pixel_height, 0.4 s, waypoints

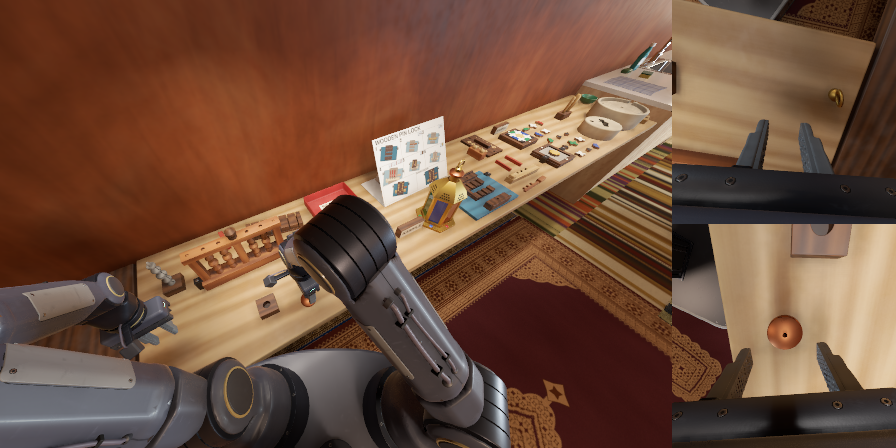R -94 689 307, 0 100 0, -55 0 83, 68. L -425 610 157, 0 100 -1, -81 0 -59, 32. Base. Head 0 50. Camera 769, 0 77 64, 100 0 0

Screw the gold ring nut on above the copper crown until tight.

R307297014500500500500 B500500500
